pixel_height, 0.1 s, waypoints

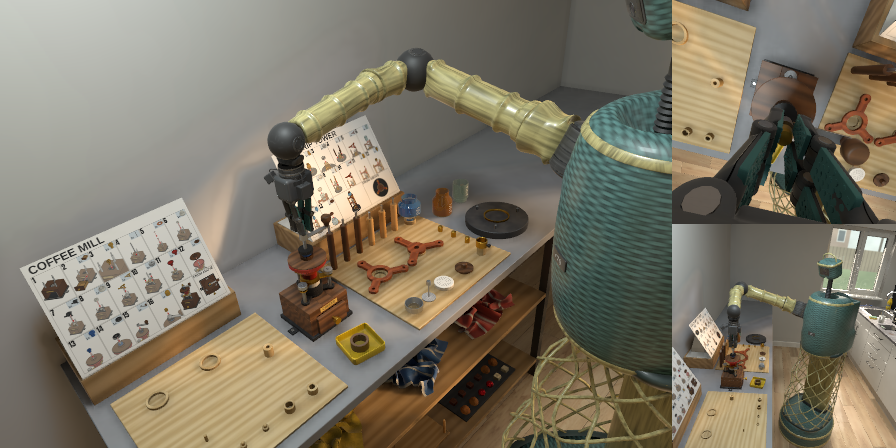R -162 657 1082, 0 100 1, 74 -1 67, 13. Base. Camera 968, -6 52 85, 99 11 0

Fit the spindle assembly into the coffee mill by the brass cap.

R301227301499500501487
